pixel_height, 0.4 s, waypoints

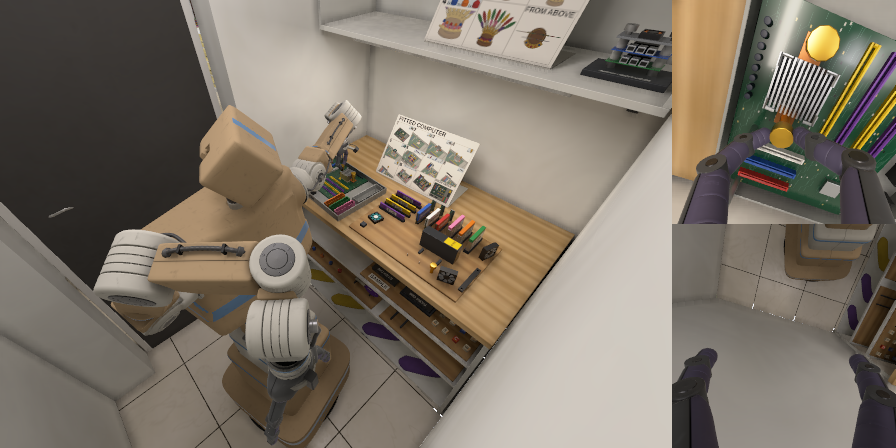R -74 574 172, 0 100 0, 54 0 84, 126, tips 0 -74 146, 0 74 147. L 8 881 1311, -1 99 11, -46 9 -88, 18, tips 0 16 145, 0 -19 147. Base. Camera 953, -2 70 71, 100 3 0

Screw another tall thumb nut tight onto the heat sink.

R300392380500500500500 L341164072500501500499t500501500i500499500 B500500499
